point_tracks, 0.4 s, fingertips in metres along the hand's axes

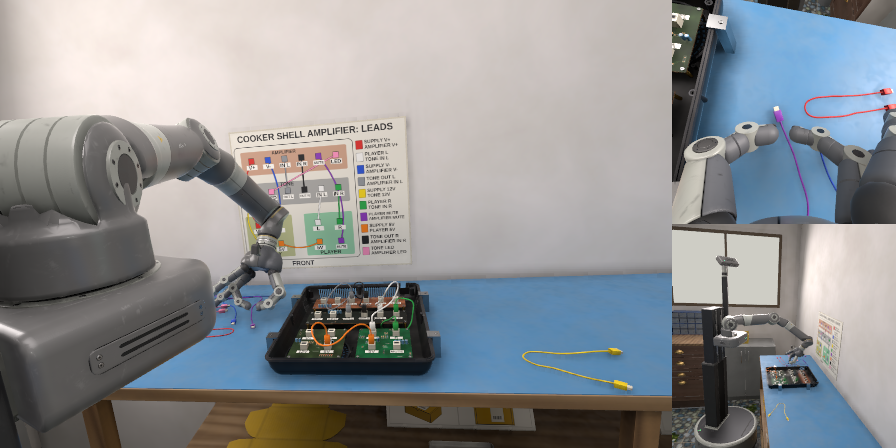R -222 227 988, -11 90 -42, -99 -6 13, 12, tips 0 -19 158, 30 125 157, 0 17 160, -30 124 157. Base. Camera 437, -8 -98 -19
0: (260.8, 265.4, 1.038)
1: (257.9, 308.5, 0.986)
2: (246.2, 307.4, 0.990)
3 thumb: (0.000, -0.019, 0.158)
4 index: (0.030, 0.125, 0.157)
5 middle: (0.000, 0.017, 0.160)
6 ring: (-0.030, 0.124, 0.157)
base: (0.000, 0.000, 0.000)

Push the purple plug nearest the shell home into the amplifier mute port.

0: (260.6, 266.3, 1.039)
1: (257.7, 309.5, 0.986)
2: (246.0, 308.4, 0.991)
4 index: (0.030, 0.125, 0.156)
5 middle: (0.000, 0.016, 0.160)
6 ring: (-0.030, 0.125, 0.157)
